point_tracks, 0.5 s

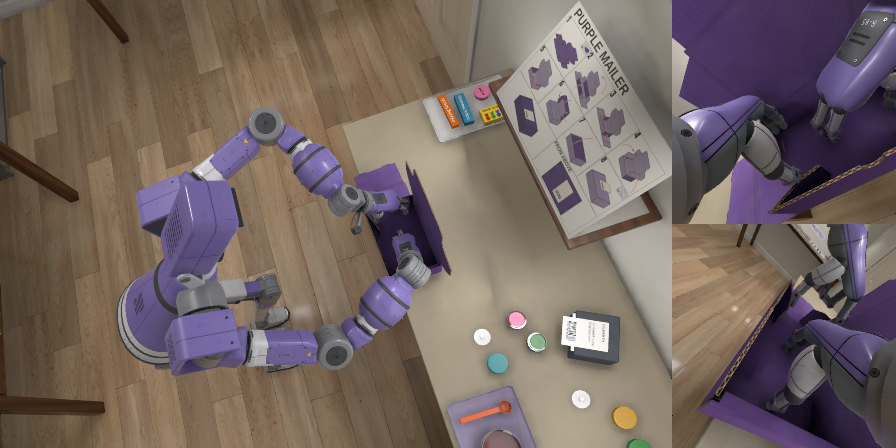R 209 93 1635, 25 29 92, -27 -89 36, 81, tips 14 -1 124, 23 96 125, 6 96 125, -10 41 65. L 165 -28 1639, 22 31 93, -93 36 10, 70, tips 16 -4 124, 23 -89 125, 6 -89 125, -10 -40 66. Base. Camera 1599, -15 -34 -93
0: (398.6, 243.7, 1.525)
1: (409.7, 269.6, 1.617)
2: (399.1, 238.8, 1.653)
3: (0.014, -0.001, 0.124)
4: (0.023, 0.096, 0.125)
5: (0.006, 0.096, 0.125)
6: (-0.010, 0.041, 0.065)
10: (384.5, 199.9, 1.528)
11: (375.8, 219.2, 1.644)
12: (403.8, 208.4, 1.635)
13: (0.016, -0.004, 0.124)
14: (0.023, -0.089, 0.125)
15: (0.006, -0.089, 0.125)
16: (-0.010, -0.040, 0.066)
base: (0.000, 0.000, 0.000)

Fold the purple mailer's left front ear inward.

0: (399.0, 245.4, 1.532)
1: (409.9, 271.2, 1.625)
2: (399.1, 240.2, 1.661)
3: (0.015, -0.002, 0.124)
4: (0.024, 0.096, 0.125)
10: (367.3, 183.7, 1.510)
11: (371.8, 200.8, 1.629)
12: (398.1, 186.8, 1.596)
13: (0.015, -0.003, 0.124)
14: (0.024, -0.089, 0.125)
16: (-0.010, -0.040, 0.067)
